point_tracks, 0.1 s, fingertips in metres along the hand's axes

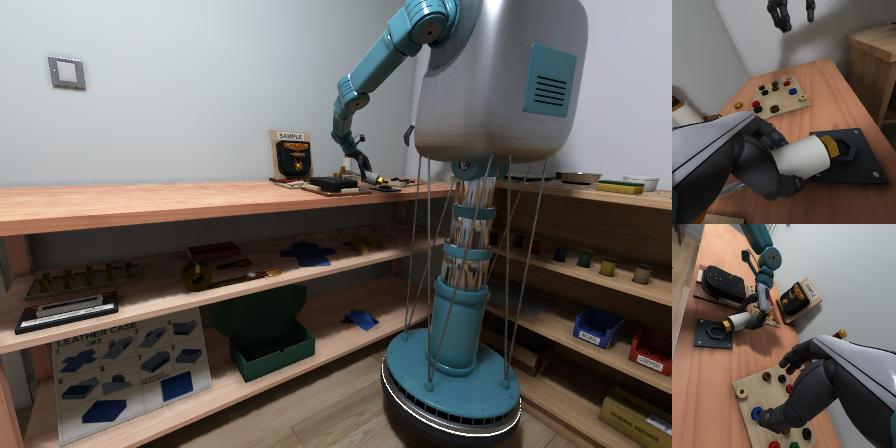R 387 -384 1464, -5 97 25, -99 -9 14, 67, tips 15 6 124, 24 88 126, 6 87 125. L 139 -217 1378, 30 95 6, -44 19 -88, 44, tips 15 -18 124, 20 -76 125, 4 -77 125. Base. Camera 996, 5 -97 -24
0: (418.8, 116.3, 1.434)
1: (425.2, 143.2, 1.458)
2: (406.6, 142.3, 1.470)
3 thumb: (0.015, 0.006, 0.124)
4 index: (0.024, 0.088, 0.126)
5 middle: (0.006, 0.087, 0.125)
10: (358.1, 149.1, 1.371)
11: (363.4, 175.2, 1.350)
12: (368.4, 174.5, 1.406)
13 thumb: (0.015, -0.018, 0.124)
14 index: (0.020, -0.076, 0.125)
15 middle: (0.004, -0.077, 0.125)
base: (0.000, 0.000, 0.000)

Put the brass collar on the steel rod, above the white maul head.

0: (418.9, 116.3, 1.434)
1: (425.2, 143.2, 1.458)
2: (406.7, 142.3, 1.470)
3 thumb: (0.015, 0.005, 0.124)
5 middle: (0.007, 0.088, 0.125)
10: (358.6, 148.7, 1.370)
11: (364.0, 174.9, 1.357)
12: (367.8, 174.3, 1.399)
13 thumb: (0.019, -0.058, 0.110)
14 index: (0.020, -0.049, 0.117)
15 middle: (0.005, -0.061, 0.120)
